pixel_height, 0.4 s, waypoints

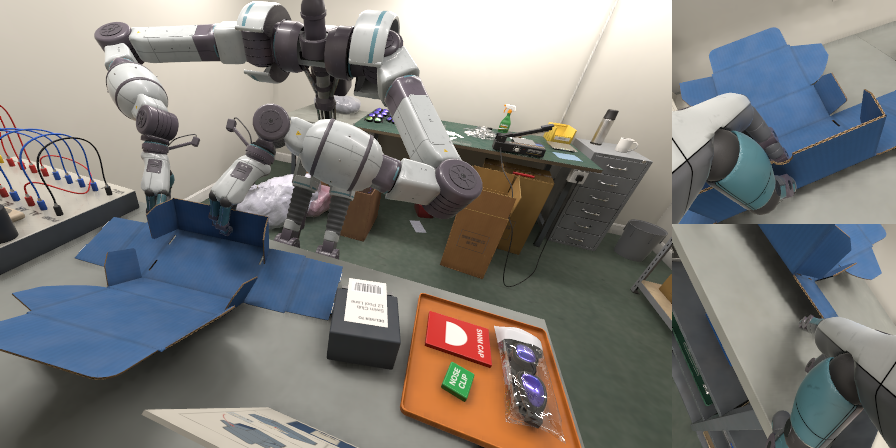R -472 482 795, -16 98 11, 19 13 -97, 69, tips 24 26 134, 37 178 119, 8 54 93. L -229 395 620, -25 96 10, 24 -4 97, 0, tips 22 -47 152, 28 -64 153, 6 -65 153. Base. Camera 491, 5 51 86, 100 -9 0

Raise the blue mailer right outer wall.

R157214011497498499501i500500500m500501500 L225224091499500500500t503475489i501514493m501509496 B500500500
